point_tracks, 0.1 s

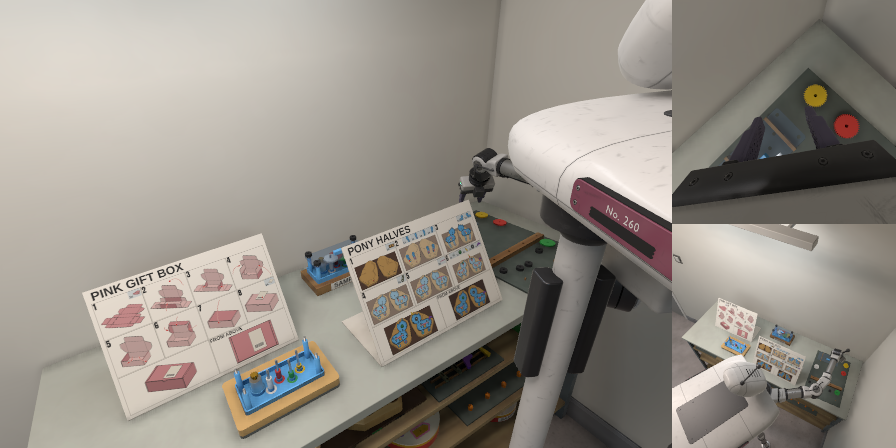R 508 -92 1412, 9 52 85, 100 -8 -5, 57. Base. Camera 730, -9 -88 -46
0: (477.0, 179.0, 1.310)
1: (459.1, 199.5, 1.414)
2: (479.7, 197.7, 1.411)
base: (0.000, 0.000, 0.000)

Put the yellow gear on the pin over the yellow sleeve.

0: (483.5, 180.7, 1.351)
1: (467.4, 198.9, 1.461)
2: (488.2, 198.2, 1.448)
